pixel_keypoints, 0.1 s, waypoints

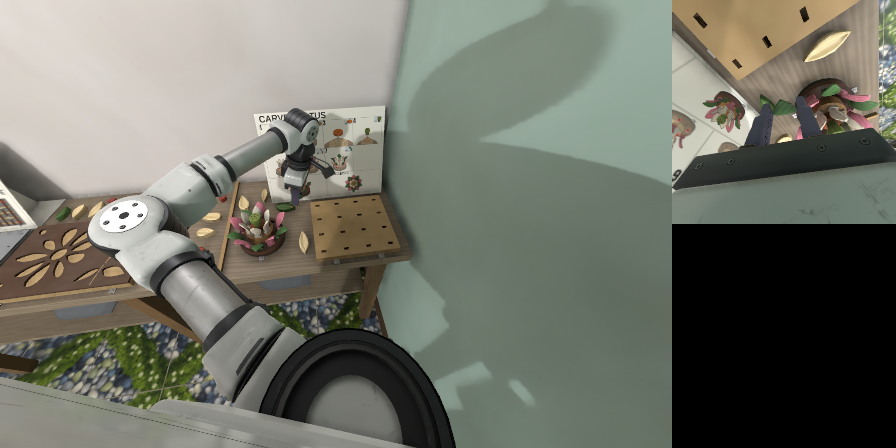R -118 -83 685, -17 62 76, -15 75 -64, 33. Base. Camera 1389, 0 -65 -76

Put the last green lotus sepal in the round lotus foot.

R447402528444448502449461516 B500501500
